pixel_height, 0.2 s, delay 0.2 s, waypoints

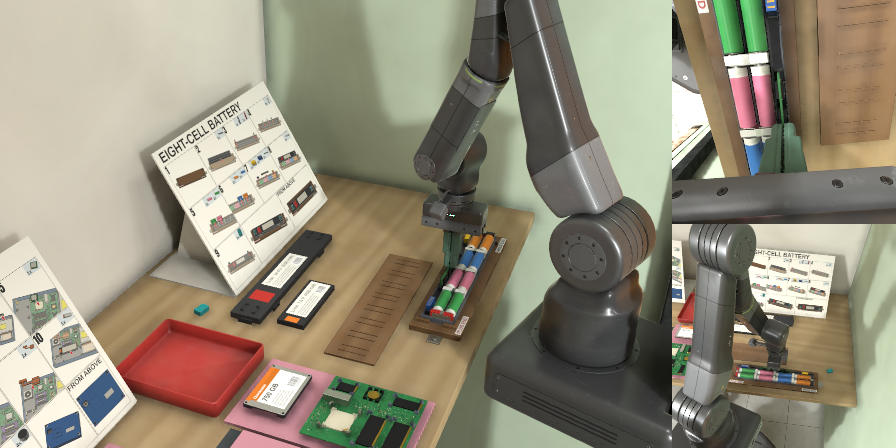R 212 796 1292, -1 100 0, -92 0 40, 1. Base. Camera 842, 0 49 87, 100 1 0

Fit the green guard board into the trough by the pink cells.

R450259044500500499509
